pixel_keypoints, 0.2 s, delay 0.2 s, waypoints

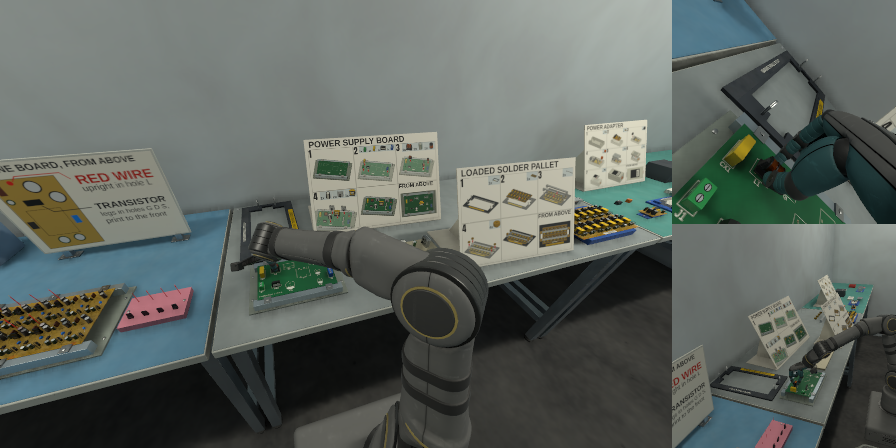R -171 114 645, -1 77 64, -25 -62 74, 4, tips 13 27 104, 13 51 106, 6 37 55. Base. Camera 528, 0 -80 -59

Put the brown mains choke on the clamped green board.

R431514503438564508438558498t501508498i501492498m500500500 B500500500
